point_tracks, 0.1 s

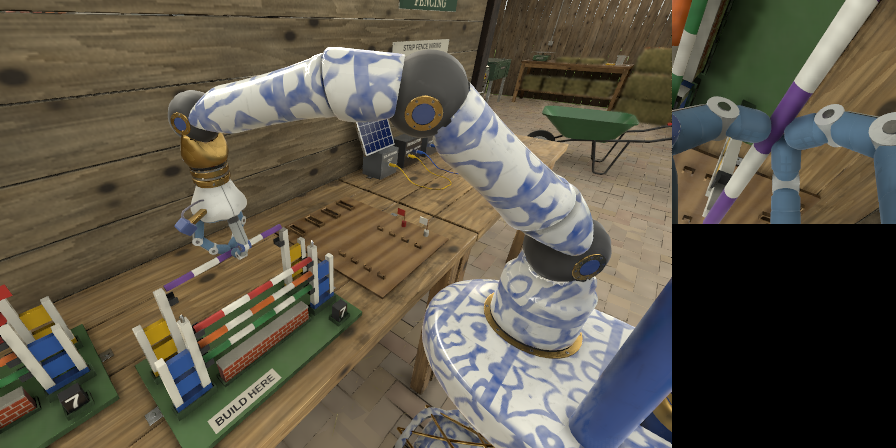R -198 53 609, 3 84 55, -73 -36 59, 7, tips 0 -17 133, 7 5 133, -6 5 133. Base. Camera 1407, 0 -85 -53
0: (216.0, 195.0, 0.544)
1: (234.7, 253.6, 0.602)
2: (227.2, 247.9, 0.617)
3: (0.000, -0.017, 0.133)
4: (0.007, 0.005, 0.133)
5: (-0.006, 0.005, 0.133)
base: (0.000, 0.000, 0.000)

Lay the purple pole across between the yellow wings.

0: (215.3, 196.7, 0.545)
1: (232.5, 254.7, 0.603)
2: (227.0, 250.4, 0.615)
3: (0.000, -0.014, 0.131)
4: (0.004, 0.002, 0.129)
5: (-0.001, 0.001, 0.129)
